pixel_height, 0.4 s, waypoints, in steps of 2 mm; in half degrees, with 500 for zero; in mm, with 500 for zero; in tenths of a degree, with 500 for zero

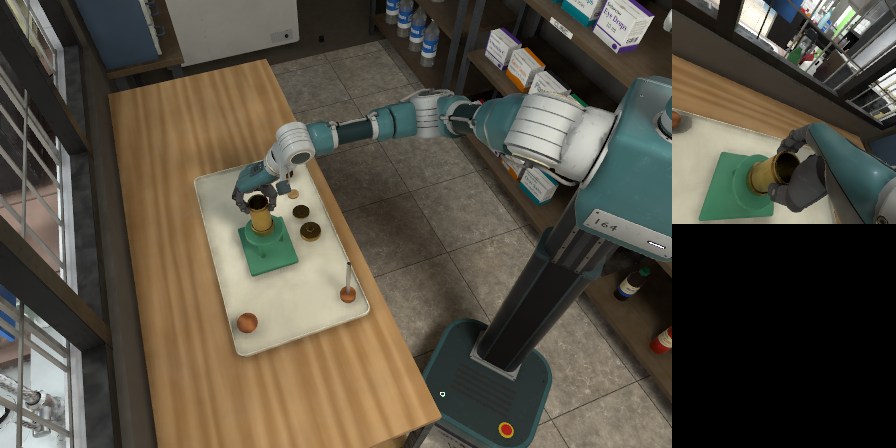R -196 891 709, 0 100 -1, -100 0 2, 41, tips 15 18 124, 24 73 125, 7 76 126, -9 41 57, -21 41 52. Base. Camera 1861, -1 81 59, 100 1 0

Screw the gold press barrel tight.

R257205485500592499485t502528492i498485496m499482494r499501499l500501499 B500500500
